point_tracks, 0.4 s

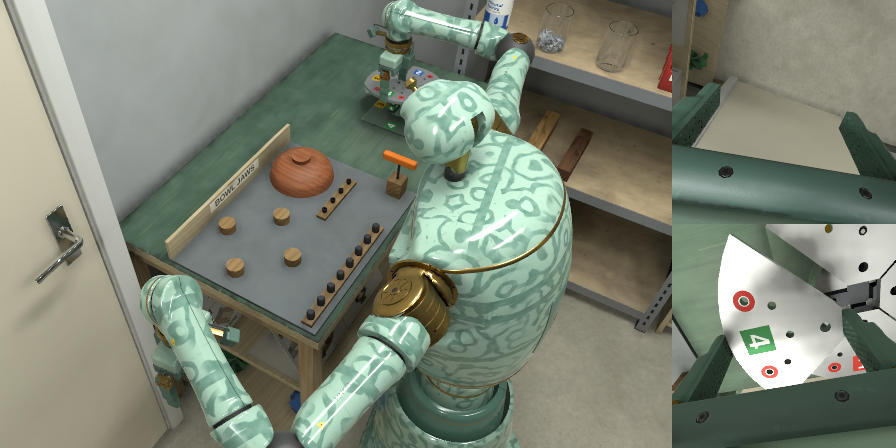R 154 -367 1742, -3 68 73, 51 -62 60, 98. L -251 258 1129, -1 68 73, -38 67 -63, 110. Base. Camera 1178, 2 -68 -74
0: (396.5, 47.4, 1.654)
1: (382.0, 97.7, 1.707)
2: (402.0, 76.0, 1.777)
10: (180.0, 332.3, 1.041)
11: (170.8, 402.3, 1.088)
12: (209.9, 341.2, 1.170)
base: (0.000, 0.000, 0.000)

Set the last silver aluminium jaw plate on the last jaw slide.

0: (398.8, 55.1, 1.687)
1: (385.2, 103.1, 1.743)
2: (403.4, 83.2, 1.807)
10: (179.9, 332.5, 1.041)
11: (170.8, 402.4, 1.087)
12: (209.8, 341.3, 1.170)
